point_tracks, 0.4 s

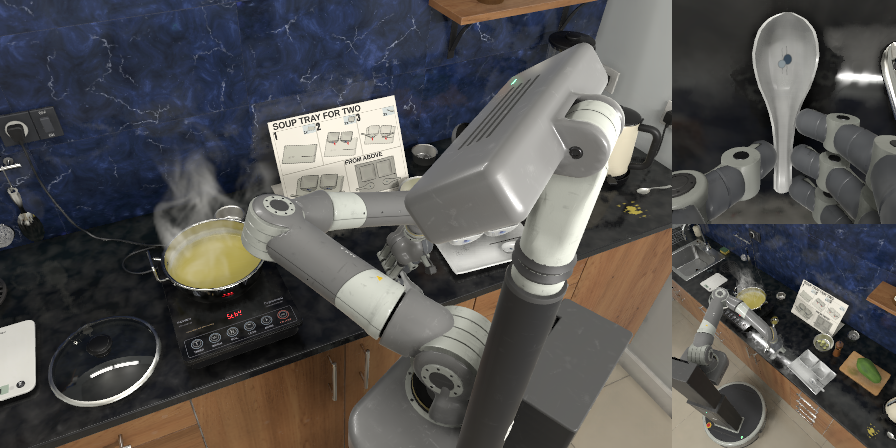R 176 120 1450, -9 57 81, -92 26 -29, 10, tips 0 -18 176, 30 17 178, 0 15 178, -30 16 179. Base. Camera 1086, -1 -75 -66
0: (409.7, 243.5, 1.353)
1: (405.3, 266.2, 1.455)
2: (395.5, 269.4, 1.446)
3: (0.000, -0.018, 0.176)
4: (0.030, 0.017, 0.178)
5: (0.000, 0.015, 0.178)
6: (-0.030, 0.016, 0.179)
base: (0.000, 0.000, 0.000)

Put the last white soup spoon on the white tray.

0: (409.9, 241.1, 1.347)
1: (403.9, 264.5, 1.448)
2: (397.3, 266.6, 1.442)
3: (0.000, -0.007, 0.172)
4: (0.030, 0.011, 0.176)
5: (0.000, 0.010, 0.176)
6: (-0.030, 0.009, 0.176)
